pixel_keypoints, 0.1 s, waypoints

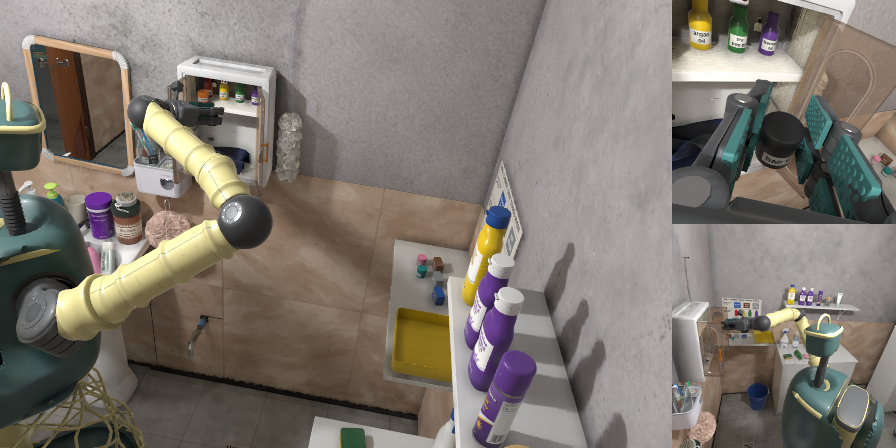R -363 -325 1553, 57 -16 80, 78 42 -47, 31. Base. Camera 2110, 11 -83 -55

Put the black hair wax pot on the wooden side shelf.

R358366488385361487395368490 B500500500
